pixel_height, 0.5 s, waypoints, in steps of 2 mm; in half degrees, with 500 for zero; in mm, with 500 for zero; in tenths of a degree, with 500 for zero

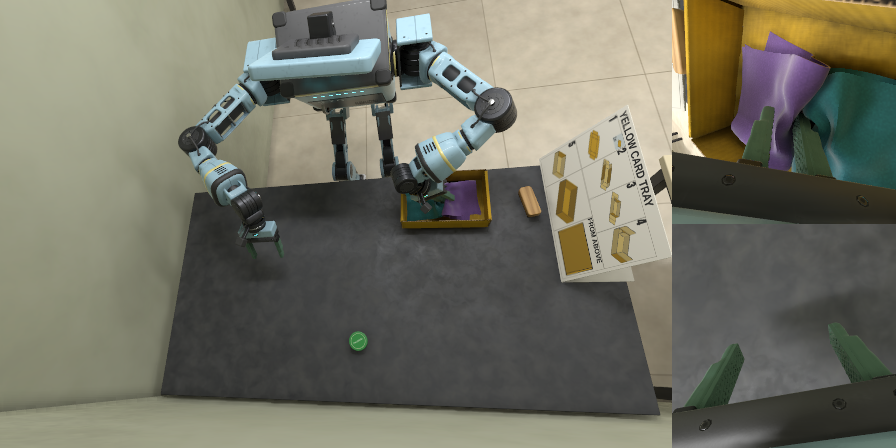R -471 1121 356, 0 88 -48, -100 1 2, 84. L 122 1200 534, 65 76 -4, -76 65 4, 20. Base. Camera 2036, -20 91 36, 98 21 0

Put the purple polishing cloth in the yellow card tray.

R267253457 L442192439501500517507 B500500500
